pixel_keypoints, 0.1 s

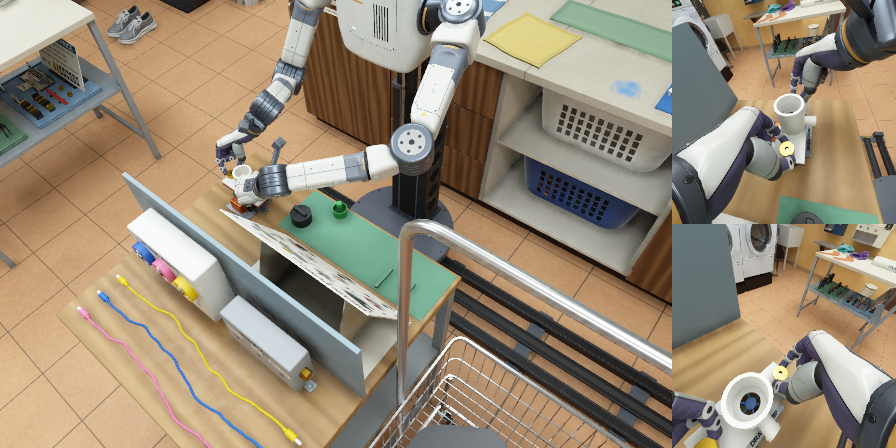R -296 -147 1486, -6 88 47, -95 -19 24, 10, tips 15 29 124, 15 63 125, 7 45 62, -10 42 56, -22 42 51. L -205 -86 1430, 17 21 96, 97 13 -20, 10, tips 15 -30 124, 15 -64 125, 7 -45 63, -10 -42 56, -22 -42 51. Base. Camera 1146, -8 -60 -79

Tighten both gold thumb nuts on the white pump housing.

R391360500398421501391420499t500501500i500499500m500500500r500500500l500500501 L411432499428452501421452499t500499500i500501500m500500501r500500500l501500500 B500500500
